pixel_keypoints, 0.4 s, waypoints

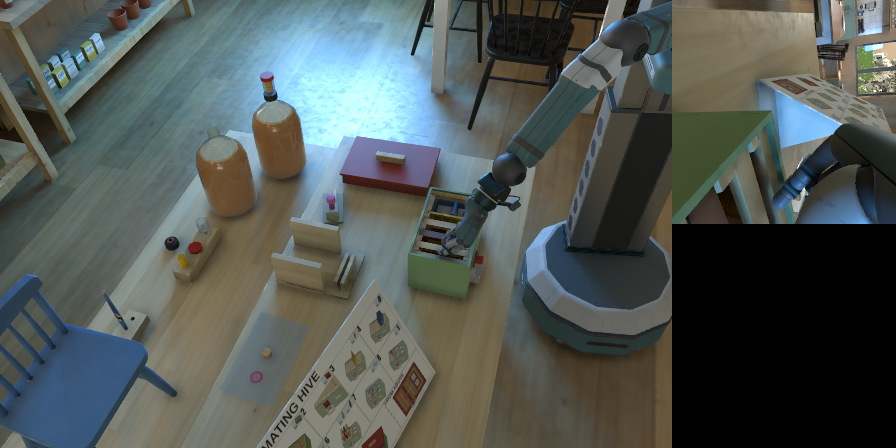R 261 52 1445, -53 41 75, -31 72 -62, 12, tips 16 28 124, 15 65 125, 6 44 63. Base. Camera 2065, -8 -67 -74

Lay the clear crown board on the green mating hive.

R643477472608501475606519472t499499500i501502500m500498507
